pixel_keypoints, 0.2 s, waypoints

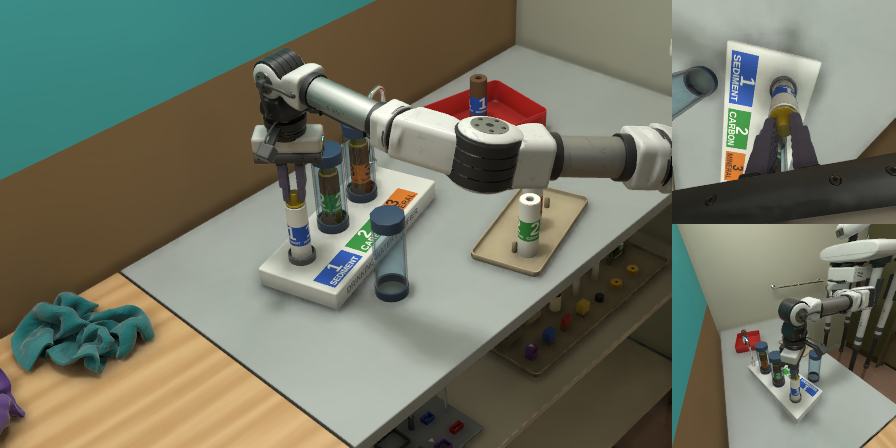R -70 -52 1644, 7 80 60, -99 0 12, 14. Base. Camera 1949, -8 -80 -59

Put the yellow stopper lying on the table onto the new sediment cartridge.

R450370504464460504452460503 B501500500
